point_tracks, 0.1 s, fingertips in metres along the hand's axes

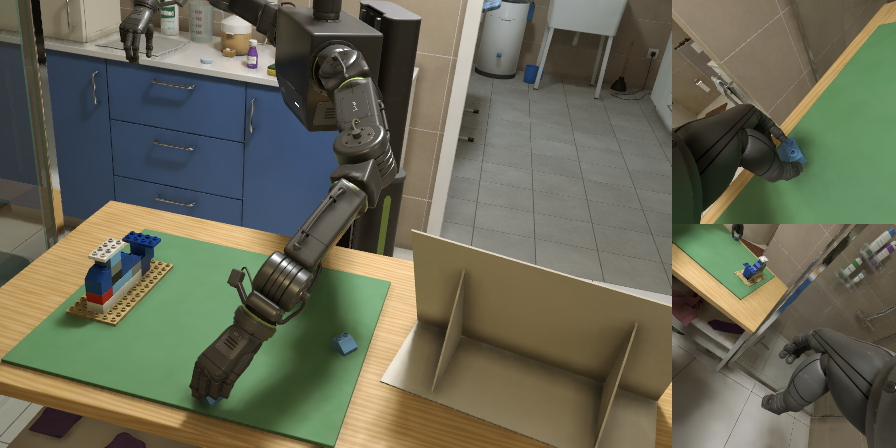R -481 -414 1685, -9 88 47, -29 43 -85, 53, tips 13 6 104, 20 72 106, 6 72 105, -8 34 55, -18 33 50. L -189 247 1022, -25 79 56, 60 -33 73, 18, tips 13 -17 105, 13 -59 106, 5 -37 62, -8 -33 56, -18 -33 50. Base. Camera 742, 9 -88 -47
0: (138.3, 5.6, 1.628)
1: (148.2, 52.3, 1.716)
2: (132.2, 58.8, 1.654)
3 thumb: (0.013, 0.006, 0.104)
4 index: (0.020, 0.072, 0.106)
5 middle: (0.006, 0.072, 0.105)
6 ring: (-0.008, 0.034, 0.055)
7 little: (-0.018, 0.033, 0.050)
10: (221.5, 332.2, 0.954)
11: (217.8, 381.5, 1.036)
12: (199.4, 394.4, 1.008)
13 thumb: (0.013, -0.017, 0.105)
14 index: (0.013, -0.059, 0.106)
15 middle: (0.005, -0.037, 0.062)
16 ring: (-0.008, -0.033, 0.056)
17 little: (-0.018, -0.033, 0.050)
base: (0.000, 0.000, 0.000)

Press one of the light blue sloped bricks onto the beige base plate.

0: (138.3, 5.6, 1.628)
1: (148.2, 52.4, 1.716)
2: (132.3, 58.8, 1.653)
7 little: (-0.017, 0.033, 0.050)
10: (221.4, 330.8, 0.954)
11: (213.9, 382.9, 1.029)
12: (203.4, 390.2, 1.013)
13 thumb: (0.014, -0.031, 0.101)
14 index: (0.014, -0.044, 0.102)
15 middle: (0.005, -0.037, 0.059)
16 ring: (-0.008, -0.033, 0.054)
17 little: (-0.018, -0.033, 0.048)
